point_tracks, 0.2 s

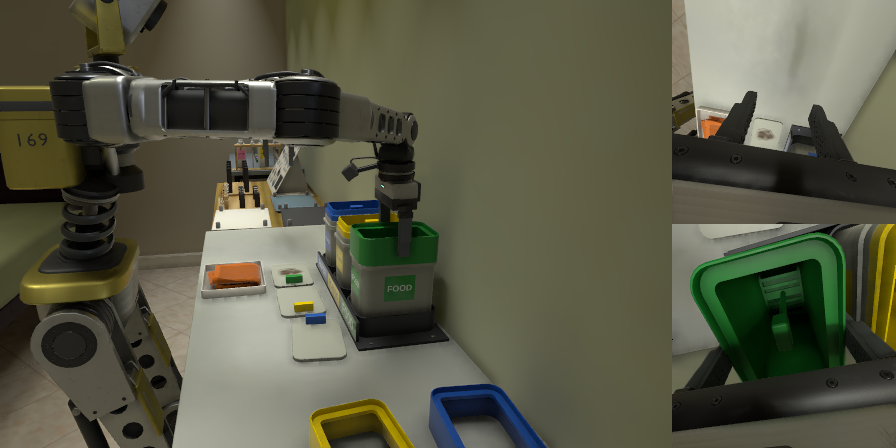R 110 32 917, 0 96 27, -21 -27 94, 104. L -164 -179 1381, 0 96 27, 98 -6 21, 58. Base. Camera 457, 0 -96 -27
0: (394.6, 177.5, 0.884)
1: (403.5, 249.9, 0.859)
2: (382.8, 230.4, 0.976)
10: (276.7, 118.2, 1.348)
11: (291.5, 160.4, 1.389)
12: (264.4, 161.2, 1.373)
base: (0.000, 0.000, 0.000)

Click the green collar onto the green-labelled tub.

0: (394.6, 177.5, 0.884)
1: (402.6, 249.1, 0.863)
2: (383.5, 231.0, 0.971)
10: (276.5, 118.2, 1.348)
11: (291.3, 160.4, 1.389)
12: (264.2, 161.2, 1.373)
